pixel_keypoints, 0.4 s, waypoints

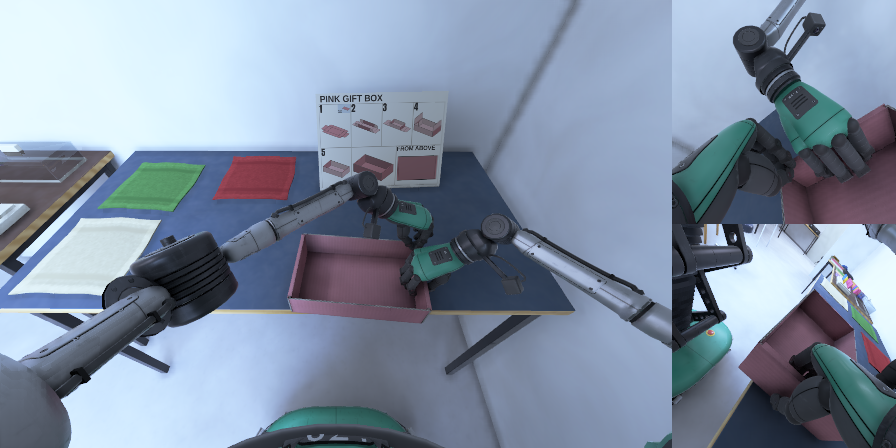R 196 156 597, -5 67 74, -100 3 -9, 10, tips 17 33 124, 20 59 124, 4 58 123, -12 61 121, -27 58 109. L 194 52 612, 25 67 70, -97 13 22, 0, tips 14 -39 124, 22 -48 125, 4 -49 125, -12 -51 122, -28 -53 110. Base. Head 0 44. Camera 576, 0 -67 -74

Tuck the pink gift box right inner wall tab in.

R599552500592594502571596498t499489500i500511501m500512502r500510501l500513500 L576484517571536516583534514t500497499i500498501m500499500r500500500l500500500 B500500500 E501499
